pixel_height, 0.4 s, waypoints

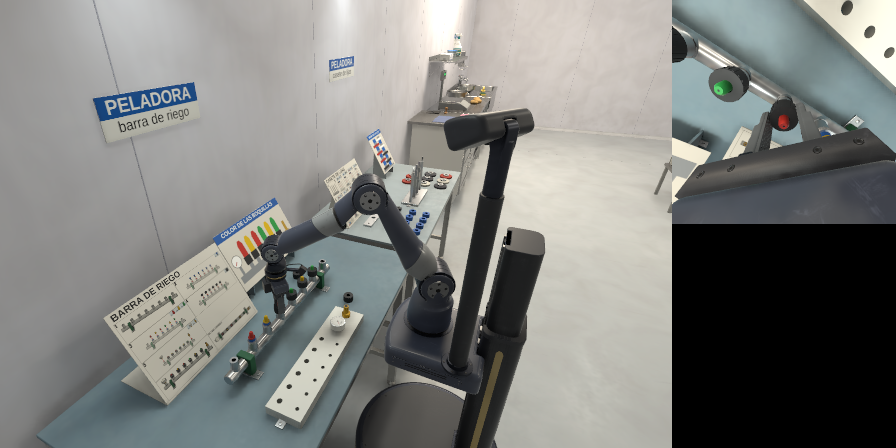R -196 815 949, 0 100 0, 42 0 -91, 36. Base. Camera 925, 0 47 88, 100 1 0

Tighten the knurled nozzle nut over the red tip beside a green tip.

R278305111500528500515 B500500500
